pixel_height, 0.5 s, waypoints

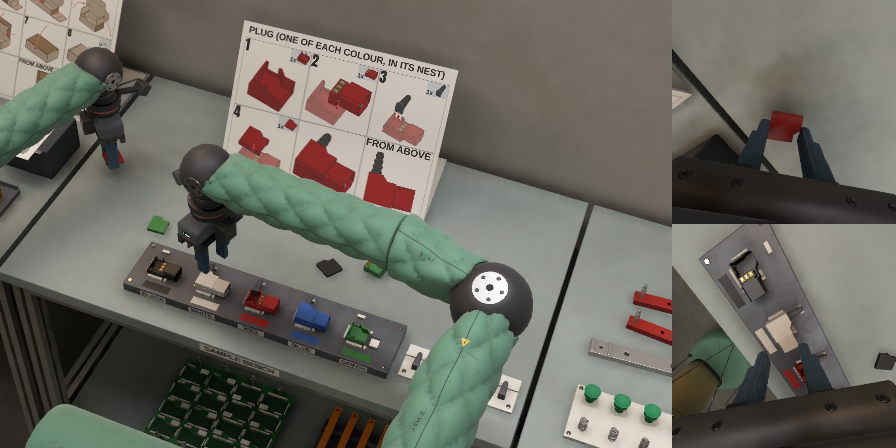R -148 1426 1254, 0 100 0, 62 -1 79, 36. L -375 1492 1572, 0 100 0, 39 0 -92, 35. Base. Camera 1532, 3 73 69, 100 -5 0

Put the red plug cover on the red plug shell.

R287281106499551500485 L141168087500432500488
